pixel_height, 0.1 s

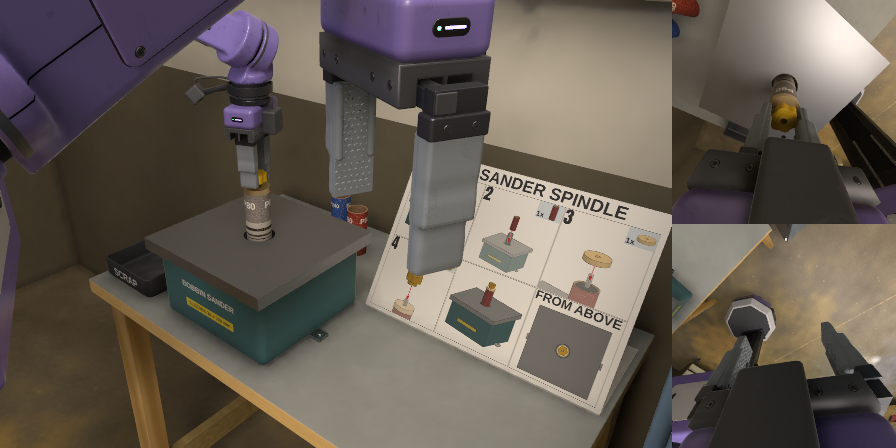R 31 147 307, 0 100 0, 39 0 -92, 94. L -129 365 880, 0 100 0, -31 0 -95, 33. Base. Camera 624, 0 46 89, 100 -1 0

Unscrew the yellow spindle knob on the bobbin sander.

R389207476 L255175259500427500467 B500500500
